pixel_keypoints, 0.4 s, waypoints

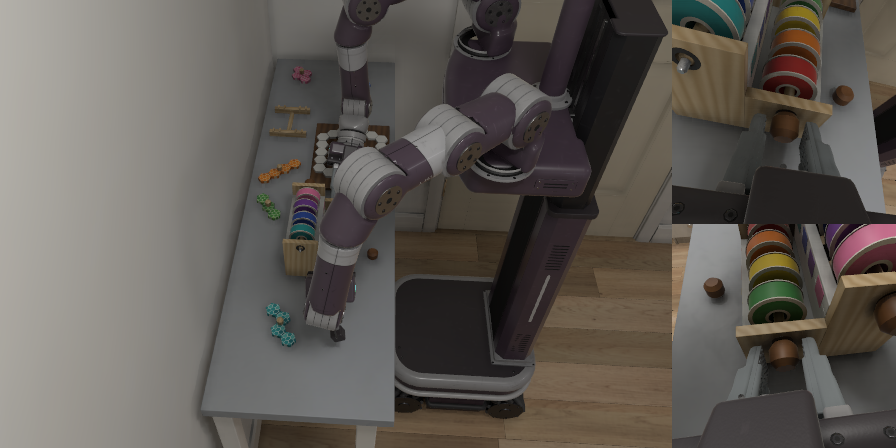R 14 -64 1460, -16 98 -10, -98 -16 -6, 33. L -2 102 1312, 8 -22 97, 100 1 -8, 33. Base. Camera 1106, 0 -66 -75

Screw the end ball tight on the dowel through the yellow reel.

R528394508513467508497449493 L468606516506564491489579510 B500500500
